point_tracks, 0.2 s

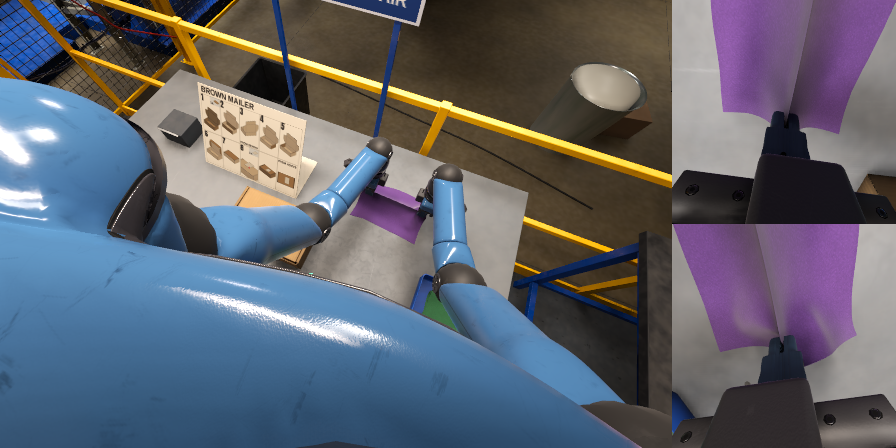R 304 -40 923, -1 39 92, 43 -83 36, 2. L 124 -121 954, 0 40 92, -43 83 -36, 2. Base. Camera 896, 0 -40 -92
0: (433.1, 194.9, 0.813)
1: (420.2, 214.1, 0.919)
2: (422.2, 209.0, 0.927)
10: (373.4, 170.5, 0.844)
11: (367.8, 192.1, 0.950)
12: (370.2, 187.3, 0.958)
base: (0.000, 0.000, 0.000)

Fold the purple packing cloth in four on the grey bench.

0: (435.7, 190.3, 0.785)
1: (422.3, 210.8, 0.891)
2: (423.9, 206.0, 0.898)
10: (373.5, 166.1, 0.815)
11: (367.9, 188.9, 0.921)
12: (370.0, 184.5, 0.928)
